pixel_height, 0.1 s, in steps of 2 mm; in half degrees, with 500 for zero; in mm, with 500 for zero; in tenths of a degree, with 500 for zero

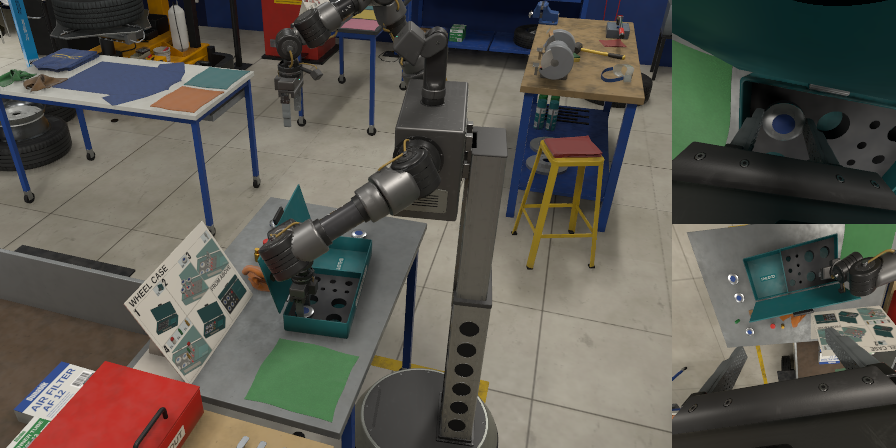R -139 741 1742, 0 100 0, -19 0 -98, 110. L -119 1276 1492, 0 100 0, 24 0 97, 55. Base. Camera 2168, -1 54 84, 100 2 0

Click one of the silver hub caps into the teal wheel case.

R292113714 L303310444500500500490
